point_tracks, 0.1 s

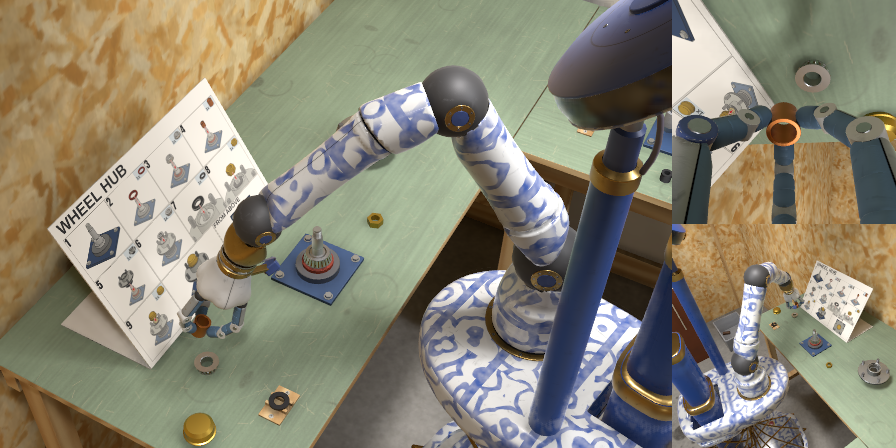R -215 159 1581, -41 65 64, 12 73 -67, 23, tips 0 -20 146, 17 10 146, -16 9 146. Base. Camera 2203, 0 -69 -73
0: (226.6, 275.8, 1.504)
1: (200.7, 311.2, 1.595)
2: (201.4, 332.6, 1.566)
3: (0.000, -0.020, 0.146)
4: (0.017, 0.010, 0.146)
5: (-0.016, 0.009, 0.146)
base: (0.000, 0.000, 0.000)

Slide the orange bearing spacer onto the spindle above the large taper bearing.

0: (251.2, 252.4, 1.518)
1: (223.1, 290.4, 1.606)
2: (223.7, 304.3, 1.587)
3: (0.000, -0.013, 0.143)
4: (0.007, 0.005, 0.141)
5: (-0.007, 0.004, 0.141)
